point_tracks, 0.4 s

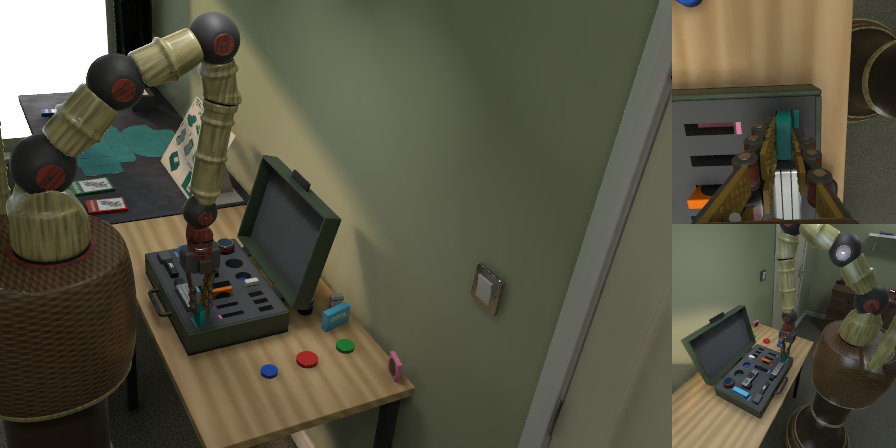R -352 212 1806, -10 87 48, -88 15 -46, 15. Base. Camera 1209, 10 -87 -48
0: (199.1, 265.8, 1.749)
1: (205.5, 303.6, 1.814)
2: (192.3, 306.4, 1.798)
base: (0.000, 0.000, 0.000)

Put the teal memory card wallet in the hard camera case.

0: (198.8, 269.2, 1.753)
1: (204.1, 307.0, 1.817)
2: (193.4, 309.4, 1.804)
